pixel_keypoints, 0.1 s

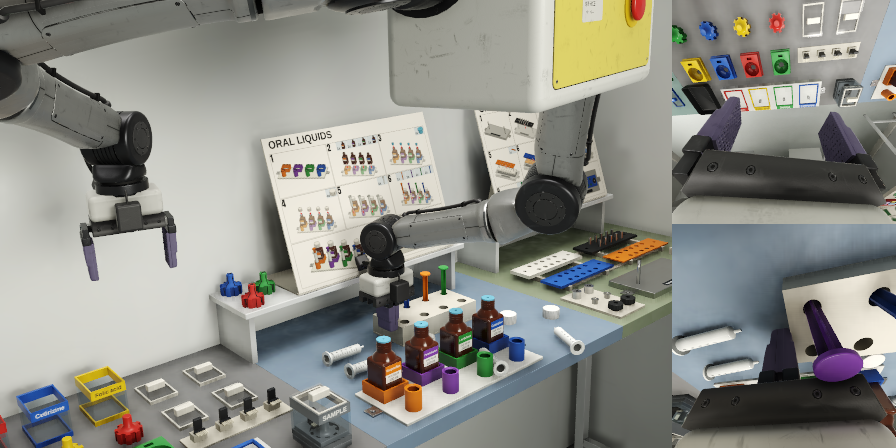R 100 189 1448, 5 96 28, 80 -20 56, 0. L -282 53 1041, 5 96 28, 93 -15 35, 94. Base. Camera 1486, -5 -96 -28

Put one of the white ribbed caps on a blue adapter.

R559552510557641510564637510 L286430500 B500500500
